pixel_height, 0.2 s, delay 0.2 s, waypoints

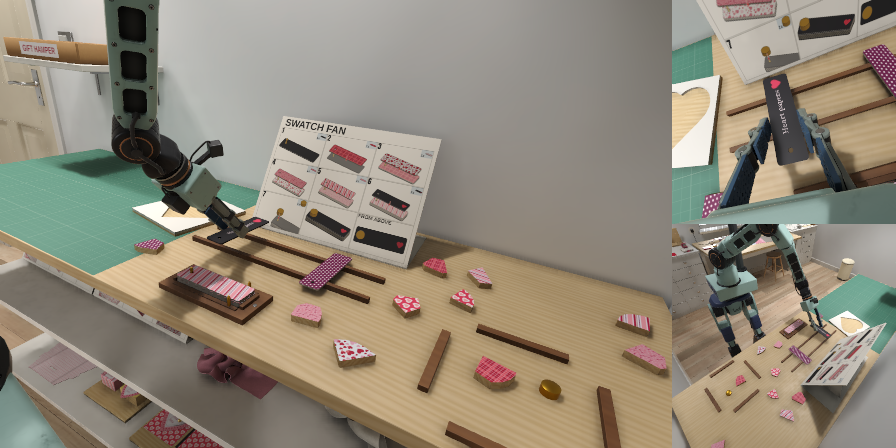R -202 340 741, 34 76 56, 85 1 -53, 44. Camera 413, 3 40 92, 100 -7 0

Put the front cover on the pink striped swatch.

R225223087500526500491
